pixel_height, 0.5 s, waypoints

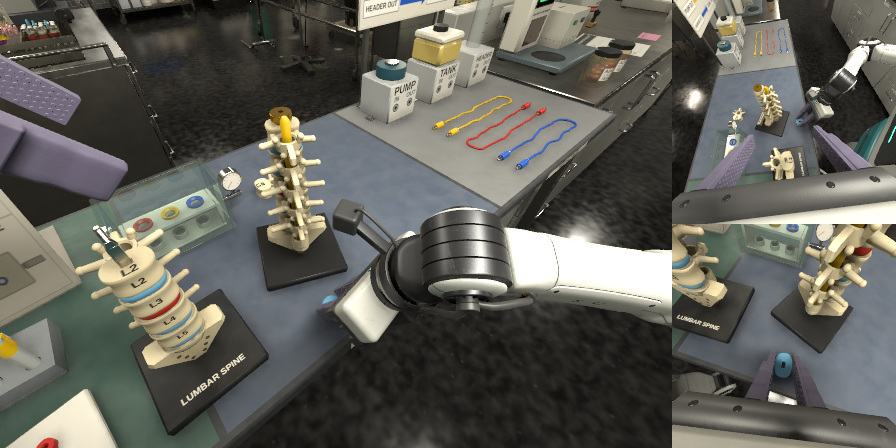R -2 411 230, -39 86 32, 64 0 77, 30. L -169 98 175, 46 79 41, 66 0 -75, 106. Base. Head 5 46. Camera 442, 0 72 69, 100 0 0

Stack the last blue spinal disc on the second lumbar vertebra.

R423250199499468500470 L068131343
